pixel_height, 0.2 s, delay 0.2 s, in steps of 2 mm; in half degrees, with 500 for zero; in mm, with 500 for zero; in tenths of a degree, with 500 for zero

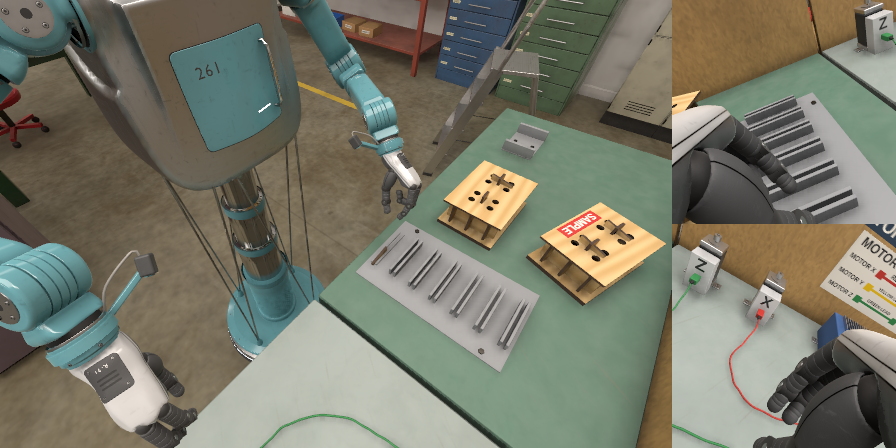R -215 471 112, 12 99 8, 56 0 -83, 23, tips 15 28 124, 21 65 126, 4 66 125. L 125 563 543, -20 92 -33, -81 4 59, 9, tips 15 -30 124, 16 -64 125, 7 -43 74. Base. Camera 1587, -2 74 67, 100 2 0

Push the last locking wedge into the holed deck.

R180402558500500500501t500500500i500499500m500500500 L389230476500502501501t500501500i500500500m500500500 B500500500
